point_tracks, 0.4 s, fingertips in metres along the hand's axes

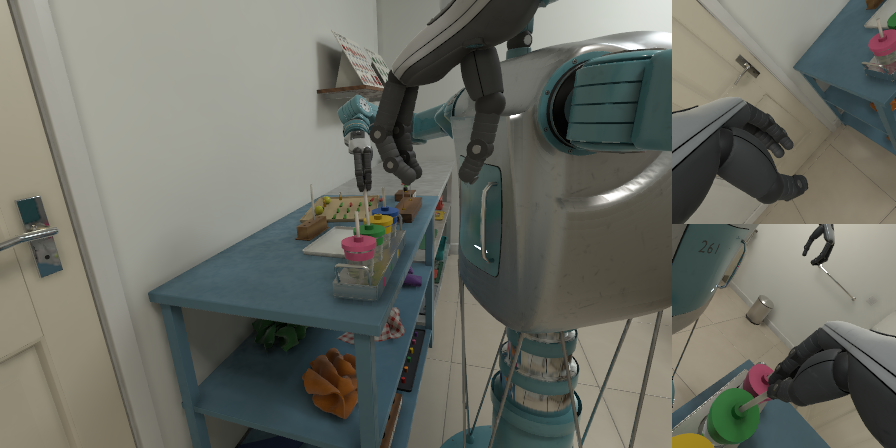R 71 -92 853, 11 99 7, -14 8 -99, 0, tips 15 42 125, 21 51 125, 4 56 126. L 91 -50 316, 7 96 28, 86 9 -51, 34, tips 15 -22 124, 21 -71 125, 5 -72 126. Base. Camera 378, -7 -96 -28
0: (359.8, 133.0, 0.845)
1: (365.3, 184.2, 0.863)
2: (364.8, 184.1, 0.843)
3 thumb: (0.015, 0.042, 0.125)
4 index: (0.021, 0.051, 0.125)
5 middle: (0.004, 0.056, 0.126)
10: (439.8, 12.4, 0.283)
11: (470.4, 165.9, 0.303)
12: (408.5, 165.5, 0.330)
13 thumb: (0.015, -0.022, 0.124)
14 index: (0.021, -0.071, 0.125)
15 middle: (0.005, -0.072, 0.126)
base: (0.000, 0.000, 0.000)

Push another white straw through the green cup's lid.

0: (361.7, 154.4, 0.855)
1: (367.3, 204.6, 0.872)
2: (366.9, 204.9, 0.853)
3 thumb: (0.014, 0.046, 0.124)
4 index: (0.021, 0.052, 0.125)
5 middle: (0.004, 0.052, 0.125)
10: (439.8, 12.5, 0.282)
11: (470.4, 166.1, 0.303)
12: (408.5, 165.6, 0.330)
13 thumb: (0.015, -0.023, 0.124)
14 index: (0.021, -0.071, 0.126)
